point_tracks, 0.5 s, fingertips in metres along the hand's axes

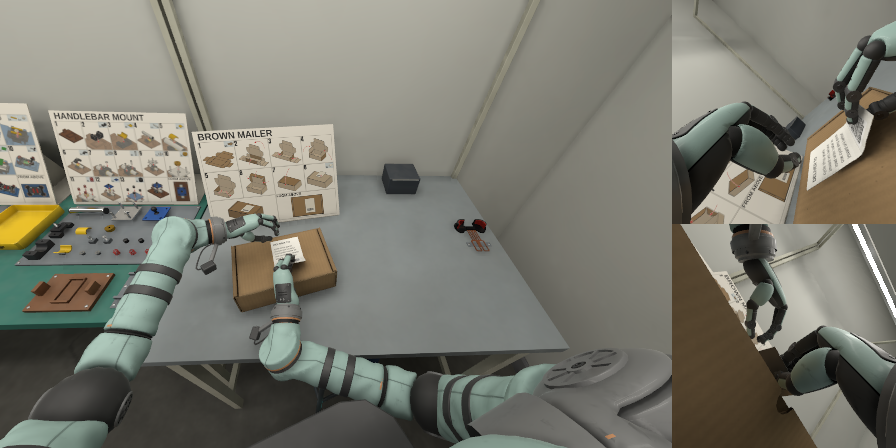R -116 98 600, 5 -37 93, -11 -93 -36, 0, tips 12 36 103, 18 44 104, 3 46 104. L -165 28 625, 51 35 79, -71 69 15, 11, tips 13 -29 103, 17 -51 104, 4 -54 105. Base. Head -22 40. Camera 1395, 4 -70 -71
0: (274.5, 293.3, 0.489)
1: (289.0, 265.9, 0.604)
2: (287.5, 258.9, 0.597)
3 thumb: (0.012, 0.036, 0.103)
4 index: (0.018, 0.044, 0.104)
5 middle: (0.003, 0.046, 0.104)
10: (231.8, 216.6, 0.530)
11: (266.9, 238.2, 0.627)
12: (275.1, 229.9, 0.622)
13 thumb: (0.013, -0.029, 0.103)
14 index: (0.017, -0.051, 0.104)
15 middle: (0.004, -0.054, 0.105)
base: (0.000, 0.000, 0.000)
head: (-0.384, 0.697)

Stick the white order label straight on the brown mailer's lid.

0: (274.8, 293.2, 0.489)
1: (289.2, 265.9, 0.604)
2: (287.8, 258.8, 0.597)
3 thumb: (0.012, 0.043, 0.101)
4 index: (0.017, 0.039, 0.102)
5 middle: (0.003, 0.043, 0.102)
10: (252.6, 223.0, 0.566)
11: (282.0, 243.4, 0.663)
12: (291.4, 234.3, 0.657)
13 thumb: (0.013, -0.025, 0.104)
14 index: (0.017, -0.055, 0.105)
15 middle: (0.004, -0.054, 0.106)
